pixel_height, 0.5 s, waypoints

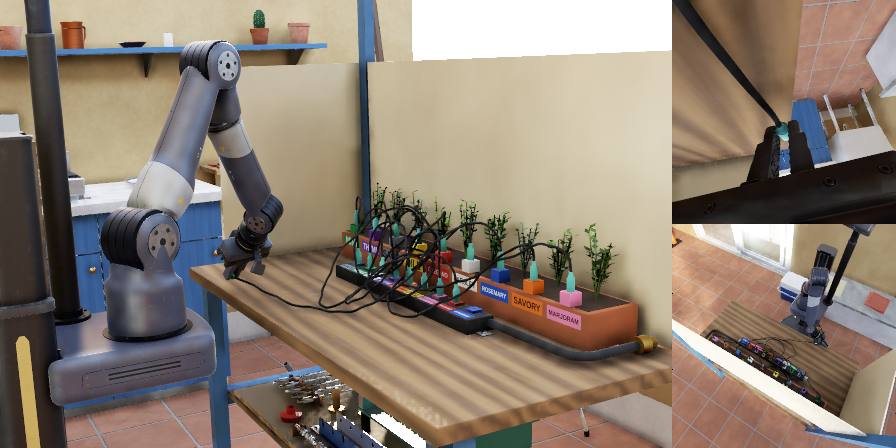R -258 464 1892, -41 71 57, -78 4 -63, 12. Base. Camera 505, -1 19 98, 100 4 0

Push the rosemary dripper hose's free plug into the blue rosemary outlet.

R244234136514489466488 B500500500
